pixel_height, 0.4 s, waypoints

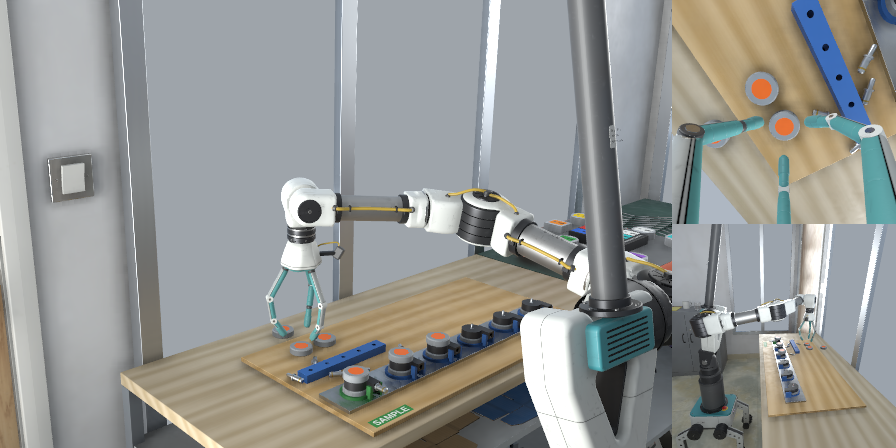R -68 678 1524, -1 100 0, -30 0 -95, 62, tips 0 -37 199, 32 19 199, -32 18 200. Base. Camera 742, 0 28 96, 100 -1 0

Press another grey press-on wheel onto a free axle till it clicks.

R300344029500501499493t500504501i496498501m505497500 B500500500
